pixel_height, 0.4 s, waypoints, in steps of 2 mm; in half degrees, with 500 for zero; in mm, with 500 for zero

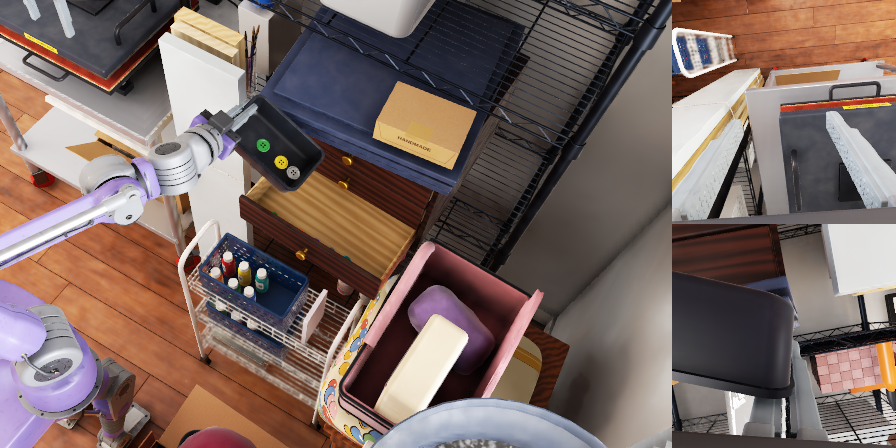R -81 966 812, 44 33 84, -81 -27 53, 3. L -503 1008 1046, 0 100 0, -87 0 49, 80. Camera 2251, 7 86 50, 100 -9 0

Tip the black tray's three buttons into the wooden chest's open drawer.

R243133603519499530501 L051021622500500500500
